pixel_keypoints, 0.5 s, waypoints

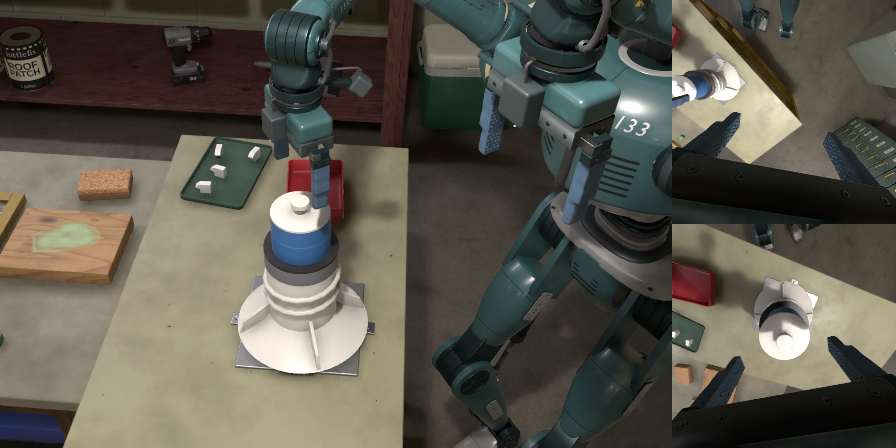R -50 -69 1067, -1 73 68, 47 60 -65, 110. L 187 -48 743, -2 73 68, 51 59 -62, 110. Base. Camera 1002, 1 -73 -68

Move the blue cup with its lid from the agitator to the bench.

R461409568 L718262500 B500500500
